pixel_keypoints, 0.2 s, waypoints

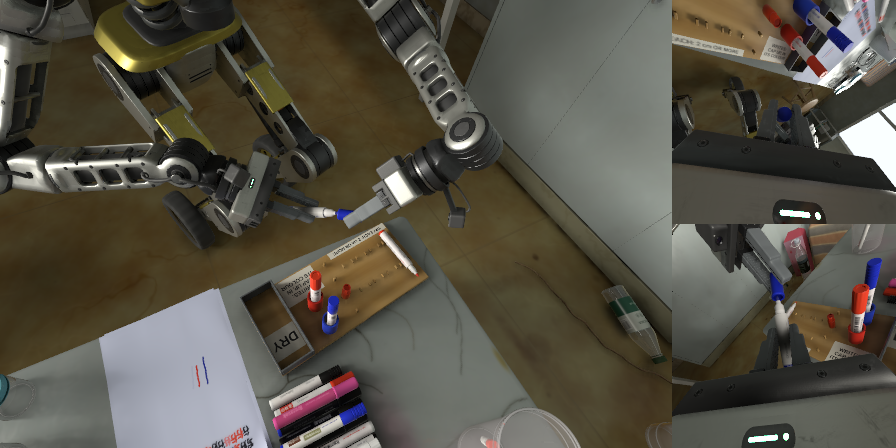R -47 -23 614, 89 34 31, -24 92 -31, 17. L 32 -10 580, -73 48 49, -43 24 -87, 18. Base. Camera 670, 4 -53 -85

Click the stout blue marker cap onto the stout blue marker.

R409441492478472489475488497 L580430500516492514521488487 B500500500
